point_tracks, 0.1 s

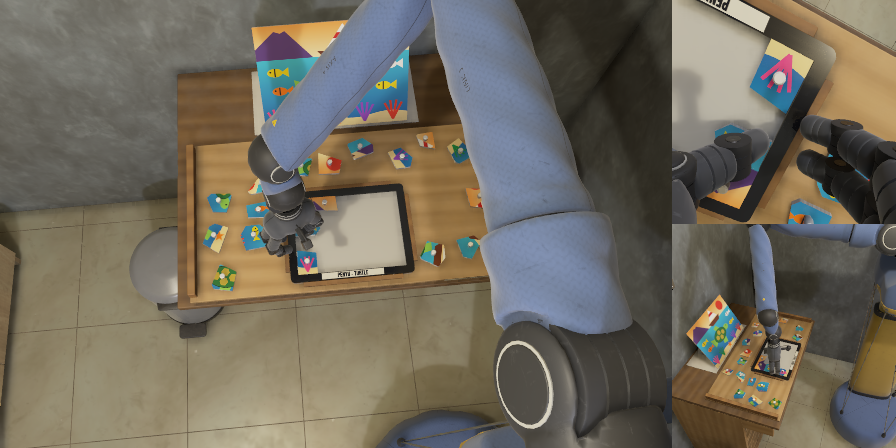R -95 32 1344, 0 36 93, -89 43 -16, 22, tips 0 -23 177, 15 22 178, -15 22 178. Base. Camera 1348, 0 -35 -94
0: (288.7, 217.7, 1.232)
1: (301.1, 233.0, 1.348)
2: (284.2, 241.3, 1.341)
3: (0.000, -0.023, 0.177)
4: (0.015, 0.022, 0.178)
5: (-0.015, 0.022, 0.178)
base: (0.000, 0.000, 0.000)

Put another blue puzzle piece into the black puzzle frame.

0: (272.2, 200.1, 1.246)
1: (286.1, 216.9, 1.361)
2: (269.0, 224.9, 1.355)
4: (0.015, 0.022, 0.179)
